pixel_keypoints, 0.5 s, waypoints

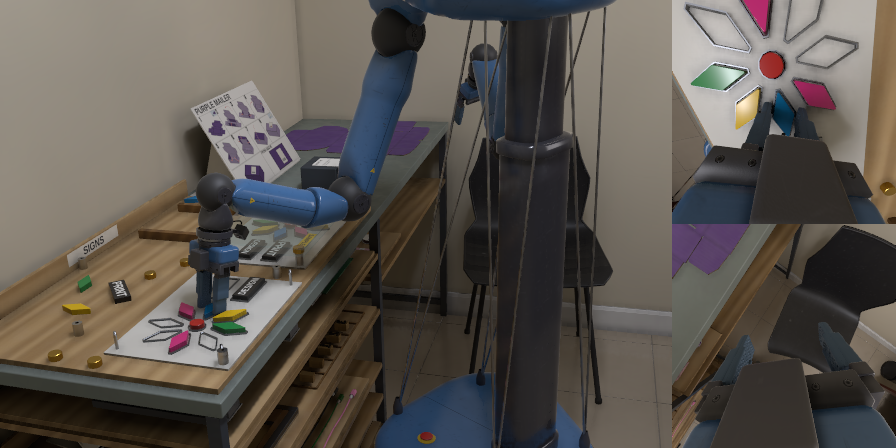R 422 -341 2456, -2 64 77, 89 -34 30, 94. L -244 157 1556, -7 98 21, -76 -19 63, 35. Base. Camera 1533, -5 -94 -35

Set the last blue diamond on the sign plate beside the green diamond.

R640291500619343500649327500 L373501494362585495381596493 B500500500
